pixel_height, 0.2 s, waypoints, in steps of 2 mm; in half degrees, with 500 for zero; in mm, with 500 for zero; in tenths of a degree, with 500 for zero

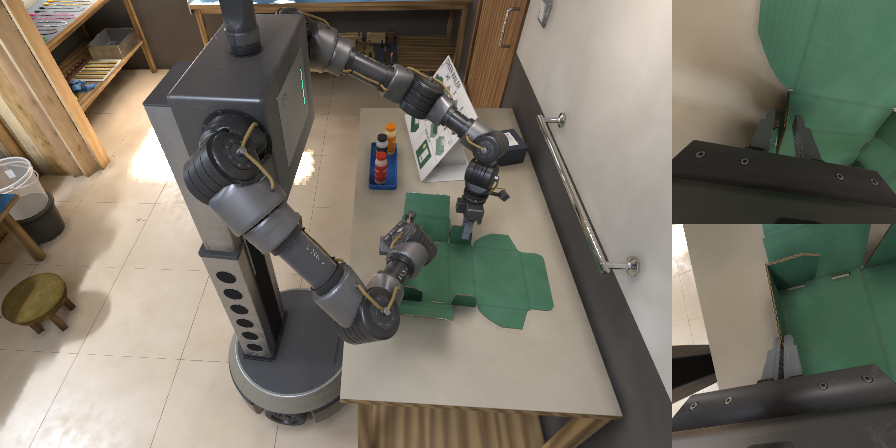R 140 983 780, 8 87 50, 99 0 -16, 3. L 349 990 860, -7 99 -16, -15 -17 -97, 26. Base. Camera 1821, -3 74 68, 100 5 0

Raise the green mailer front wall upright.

R398252418500500501497 L464231415 B500500500
